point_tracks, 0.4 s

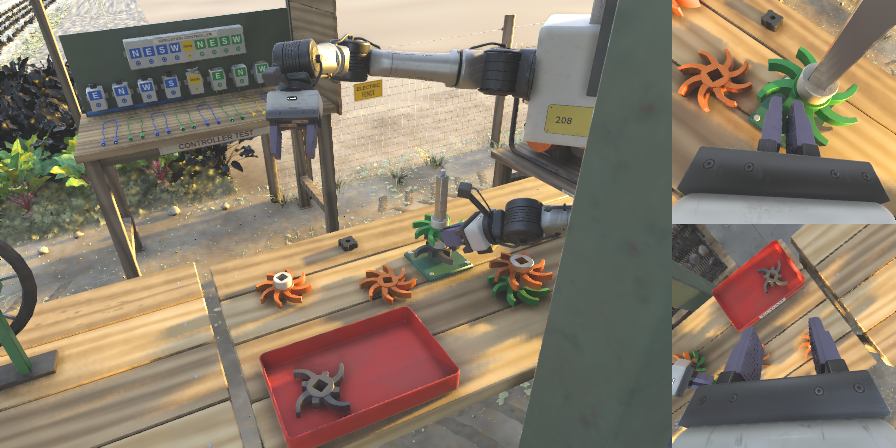R -77 -133 854, -2 98 -17, -99 0 12, 52. L 251 26 1041, -64 17 75, 63 -44 64, 9. Base. Camera 1491, -7 -85 -52
0: (294.8, 86.8, 0.874)
1: (312.1, 148.7, 0.849)
2: (272.8, 149.4, 0.858)
10: (498.1, 225.7, 0.951)
11: (452.3, 232.0, 1.051)
12: (446.0, 238.1, 1.032)
base: (0.000, 0.000, 0.000)

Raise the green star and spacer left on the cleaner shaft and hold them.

0: (319.8, 115.7, 0.958)
1: (346.8, 168.0, 0.929)
2: (310.4, 172.6, 0.922)
10: (502.9, 190.7, 0.909)
11: (453.7, 201.5, 1.006)
12: (449.2, 205.5, 0.993)
